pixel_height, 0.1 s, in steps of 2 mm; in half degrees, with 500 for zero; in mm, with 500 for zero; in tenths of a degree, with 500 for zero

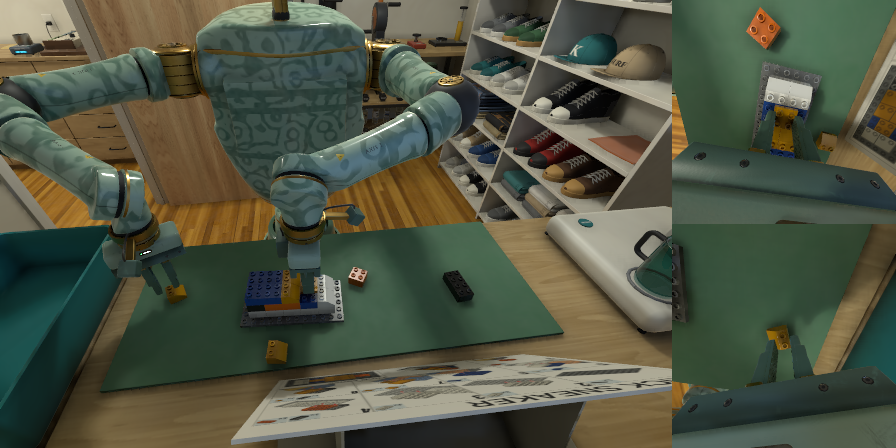R -324 475 377, 0 100 0, -84 0 -54, 19. L -48 446 365, 0 100 1, 6 1 -100, 24. Base. Camera 1366, 0 65 76, 100 0 0

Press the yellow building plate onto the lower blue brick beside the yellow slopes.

R166286441500500500500 L307280458500500500476
